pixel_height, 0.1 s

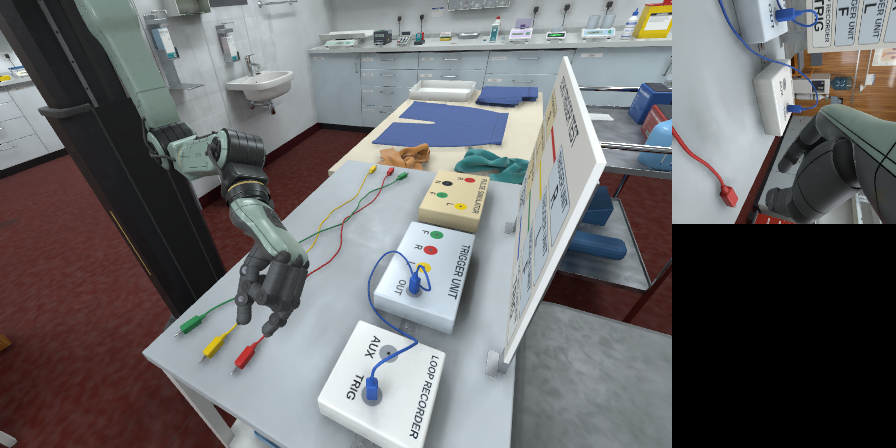R -140 351 265, -35 66 -67, 88 -2 -47, 12, tips 20 34 149, 21 78 150, 8 52 89, -14 49 80. Base. Camera 433, -5 59 80, 100 8 0

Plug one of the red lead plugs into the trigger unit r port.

R251318063499498502501t500500500i500500500m500500500r500500499
